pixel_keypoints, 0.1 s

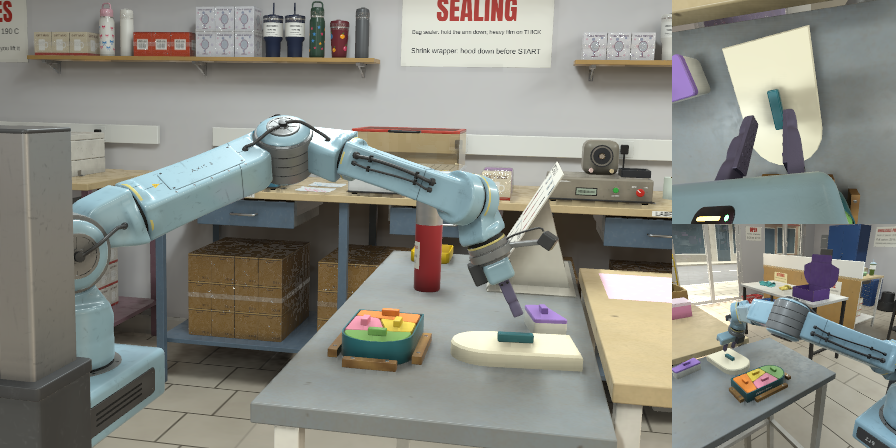R 289 135 1350, 42 91 8, -11 14 -98, 31. Camera 410, 2 -99 -15

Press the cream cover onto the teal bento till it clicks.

R647527501676622501679633501
